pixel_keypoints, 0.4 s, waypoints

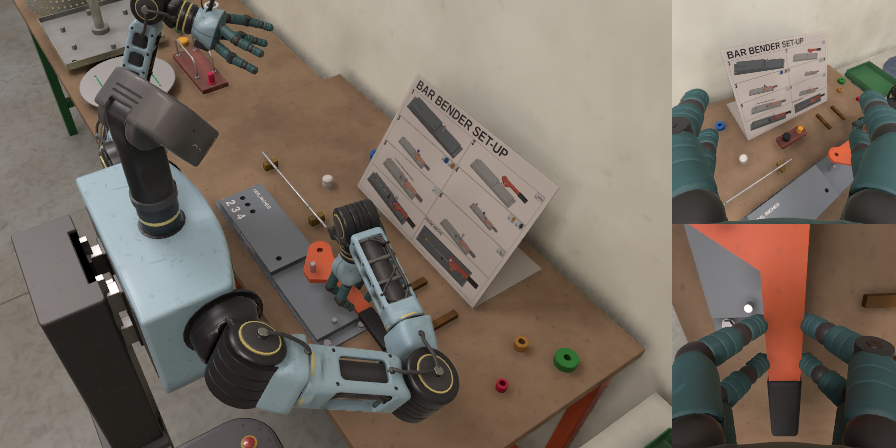R 37 142 1296, 0 67 74, 86 -38 34, 22, tips 19 -19 130, 19 19 131, -19 19 131, -19 -19 131. L -152 -353 1293, 92 33 19, -6 61 -79, 112, tips 19 66 131, 19 -66 131, -19 -66 131, -19 66 131. Base. Camera 1145, 0 -68 -73

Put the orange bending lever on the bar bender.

R508552507501613508512604505t500532482i500454466m500454467r500546466 L366200500418255500428217500 B500500500
